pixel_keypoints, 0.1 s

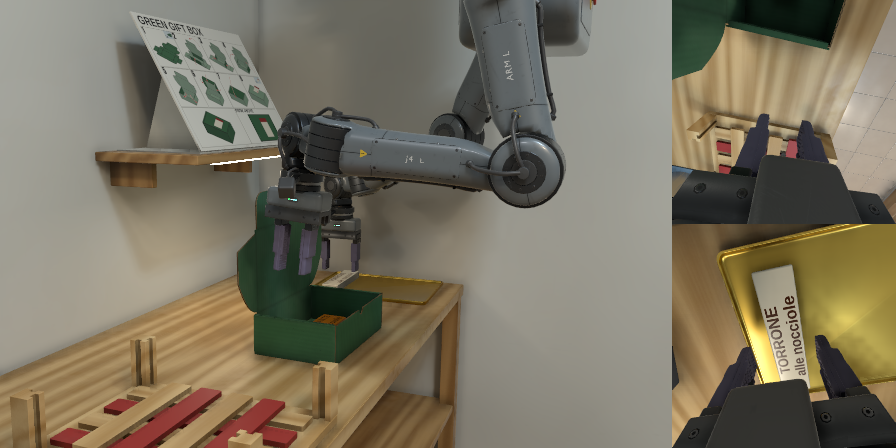R 11 106 1789, -1 99 16, 94 6 -34, 69. L -70 65 1129, -11 98 14, 92 15 -36, 34. Base. Camera 1241, 1 -99 -16

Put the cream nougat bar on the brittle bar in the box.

R505492499488559499521563499 L465449499472563499442554499 B500500500
